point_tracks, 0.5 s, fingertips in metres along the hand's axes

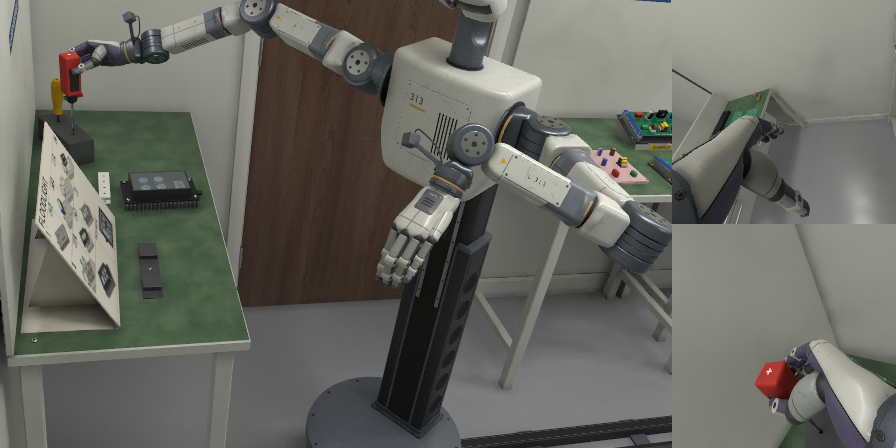R -687 -409 2091, -73 59 -34, -66 -49 57, 36, tips 15 21 124, 20 72 125, 4 73 125, -12 72 121, -28 71 109. L 114 64 1353, -14 84 53, 63 -34 70, 96, tips 15 12 123, 21 -106 124, 4 -106 125, -13 -107 122, -28 -104 102. Base. Camera 1130, 14 -84 -53
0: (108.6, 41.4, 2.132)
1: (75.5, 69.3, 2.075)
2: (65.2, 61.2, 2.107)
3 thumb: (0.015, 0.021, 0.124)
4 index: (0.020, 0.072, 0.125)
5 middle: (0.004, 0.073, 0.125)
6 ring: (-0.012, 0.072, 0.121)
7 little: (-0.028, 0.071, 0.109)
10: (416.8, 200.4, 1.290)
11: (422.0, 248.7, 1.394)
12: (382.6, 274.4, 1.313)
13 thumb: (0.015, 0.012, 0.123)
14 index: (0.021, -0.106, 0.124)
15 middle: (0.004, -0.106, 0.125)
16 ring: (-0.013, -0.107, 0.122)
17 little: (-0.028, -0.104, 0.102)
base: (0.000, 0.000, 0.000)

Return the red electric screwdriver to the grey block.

0: (108.4, 51.1, 2.147)
1: (74.1, 77.9, 2.094)
2: (66.7, 71.9, 2.118)
3 thumb: (0.018, 0.053, 0.114)
4 index: (0.020, 0.054, 0.120)
5 middle: (0.004, 0.064, 0.122)
6 ring: (-0.012, 0.069, 0.120)
10: (417.6, 200.6, 1.290)
11: (422.6, 248.9, 1.394)
12: (383.2, 274.6, 1.313)
